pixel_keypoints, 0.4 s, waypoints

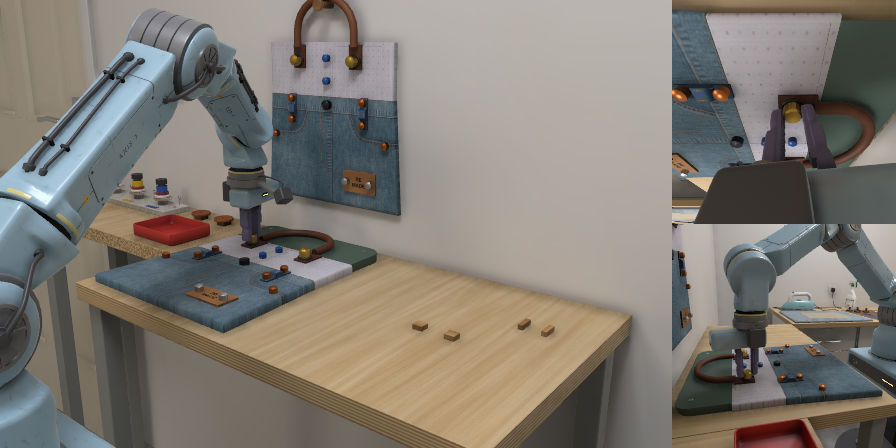R -159 17 1241, 0 96 28, 46 -24 85, 18. Camera 393, -1 -96 -27

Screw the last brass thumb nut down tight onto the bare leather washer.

R408416505405513516416512493
